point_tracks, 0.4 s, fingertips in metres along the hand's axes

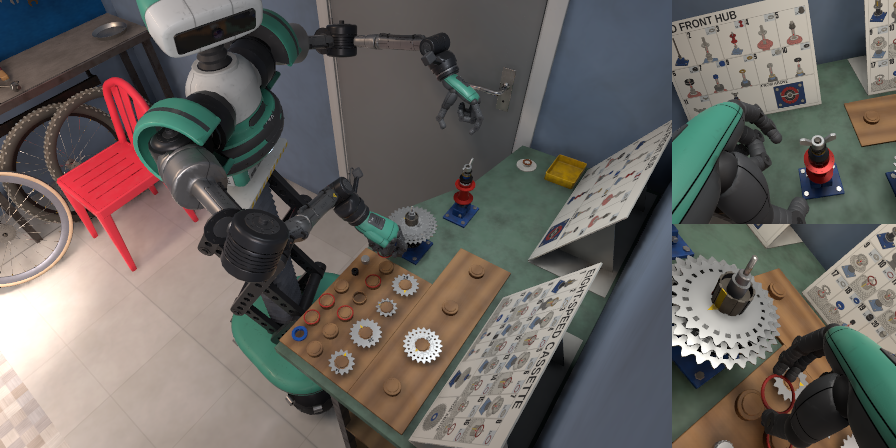R 127 64 1144, 12 66 74, 94 16 -30, 36, tips 15 20 124, 23 70 125, 7 72 125, -9 40 58, -21 40 53. L 319 -249 1184, -10 90 43, -88 -28 38, 40, tips 15 -9 117, 15 -85 118, 6 -43 75, -9 -40 66, -21 -39 60. Base. Camera 995, -10 -66 -74
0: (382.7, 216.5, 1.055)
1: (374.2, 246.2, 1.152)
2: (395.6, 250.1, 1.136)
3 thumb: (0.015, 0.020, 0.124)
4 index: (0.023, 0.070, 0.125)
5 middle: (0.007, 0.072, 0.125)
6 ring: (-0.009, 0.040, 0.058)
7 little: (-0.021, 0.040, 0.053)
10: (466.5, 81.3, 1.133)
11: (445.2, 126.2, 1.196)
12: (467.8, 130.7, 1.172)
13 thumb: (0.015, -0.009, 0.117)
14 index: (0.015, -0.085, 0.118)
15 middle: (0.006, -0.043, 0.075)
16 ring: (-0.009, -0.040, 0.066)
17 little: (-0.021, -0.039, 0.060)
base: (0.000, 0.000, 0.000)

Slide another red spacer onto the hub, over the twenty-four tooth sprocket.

0: (389.2, 183.1, 0.999)
1: (382.4, 217.9, 1.094)
2: (399.0, 220.6, 1.082)
3 thumb: (0.016, 0.031, 0.122)
4 index: (0.023, 0.066, 0.124)
5 middle: (0.007, 0.066, 0.124)
6 ring: (-0.010, 0.043, 0.056)
7 little: (-0.021, 0.041, 0.051)
10: (466.6, 81.1, 1.133)
11: (445.3, 126.0, 1.195)
12: (467.9, 130.5, 1.172)
13 thumb: (0.016, -0.009, 0.117)
14 index: (0.015, -0.084, 0.118)
16 ring: (-0.009, -0.040, 0.065)
